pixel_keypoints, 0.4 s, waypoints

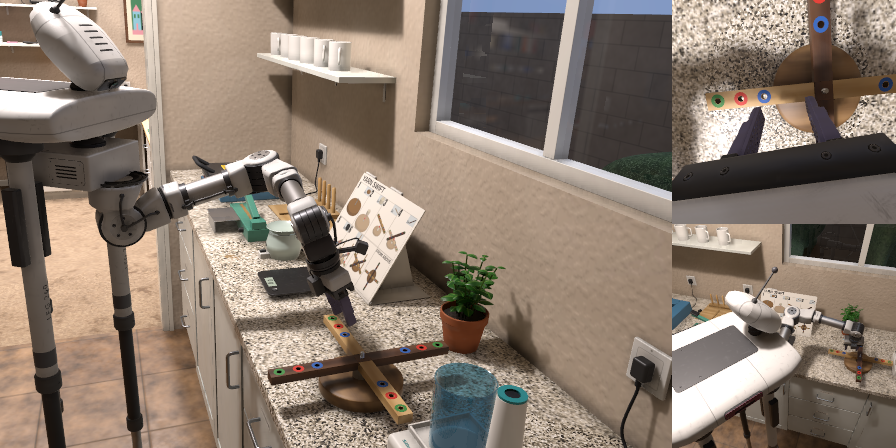R 16 193 1287, 30 86 41, 46 25 -85, 52. Base. Camera 1626, 4 -94 -33

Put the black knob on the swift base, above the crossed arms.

R494501616496564602515574612 B500500500
